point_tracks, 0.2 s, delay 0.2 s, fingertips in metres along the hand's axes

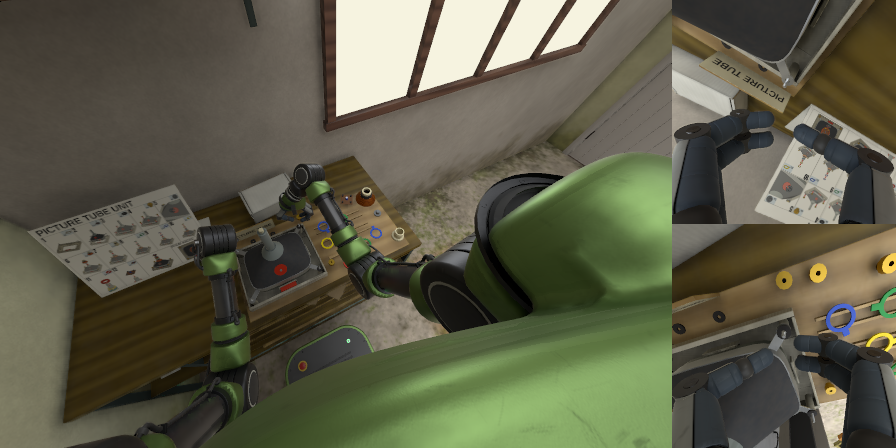R -149 -16 866, 0 52 85, 97 -21 13, 20, tips 0 -19 129, 12 18 131, -12 18 131. L -378 83 758, -18 -3 98, -67 74 -10, 19, tips 0 18 130, 12 -18 131, -12 -17 130. Base. Camera 1640, 0 -52 -85
0: (291.2, 199.9, 0.763)
1: (291.2, 219.9, 0.863)
2: (301.5, 217.7, 0.868)
3 thumb: (0.000, -0.019, 0.129)
4 index: (0.012, 0.018, 0.131)
5 middle: (-0.012, 0.018, 0.131)
10: (210.3, 253.6, 0.640)
11: (219.0, 251.9, 0.756)
12: (227.2, 243.4, 0.760)
13 thumb: (0.000, 0.018, 0.130)
14 index: (0.012, -0.018, 0.131)
15 middle: (-0.012, -0.017, 0.130)
base: (0.000, 0.000, 0.000)

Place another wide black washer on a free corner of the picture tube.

0: (291.2, 199.9, 0.763)
1: (291.3, 219.9, 0.863)
2: (301.5, 217.7, 0.868)
4 index: (0.012, 0.017, 0.131)
10: (213.4, 252.1, 0.656)
11: (222.6, 247.2, 0.774)
12: (225.0, 236.5, 0.770)
15 middle: (-0.012, -0.017, 0.131)
